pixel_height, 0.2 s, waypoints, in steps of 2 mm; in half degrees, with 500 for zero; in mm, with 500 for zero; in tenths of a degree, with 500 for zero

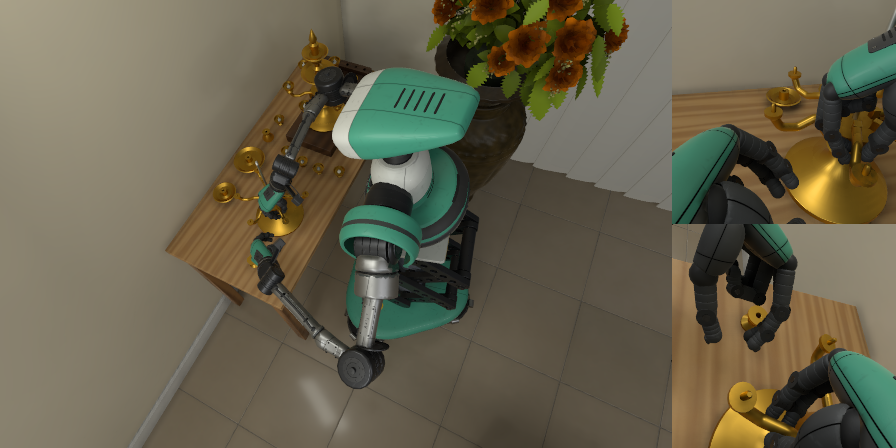R -290 1174 635, 13 98 12, -88 17 -44, 6, tips 15 36 124, 24 57 126, 6 56 125, -10 43 56, -22 42 51. L -302 1186 539, 29 73 61, 88 4 -47, 24, tips 14 -27 124, 24 -66 125, 7 -66 125, -10 -40 66, -22 -40 60. Base. Camera 2022, -8 89 44, 100 9 0

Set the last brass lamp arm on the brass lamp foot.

R279211424500500500502t500499500i500502500m500502500r500500500l500500500 L274240418500500500501t500500500i500499500r500500500l500500500 B500500500
